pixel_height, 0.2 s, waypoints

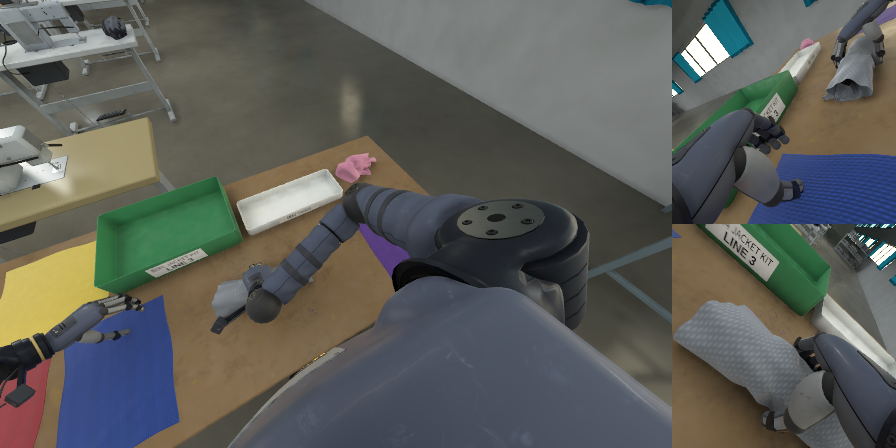R -232 676 219, -5 100 8, -54 -9 84, 68, tips 15 5 124, 21 89 125, 4 89 125, -13 89 122, -27 89 109. L -545 637 122, 30 92 23, -40 34 -85, 50, tips 15 -15 124, 21 -79 126, 4 -79 126, -13 -80 121, -28 -82 110. Base. Head -40 56. Camera 699, 0 83 56, 100 0 0

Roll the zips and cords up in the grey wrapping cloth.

R259287022499500499508t500495500i500505500m500505500r500505500l499506498 L130319062500500500501t500500500i500500500m500500500r500500500l500501500
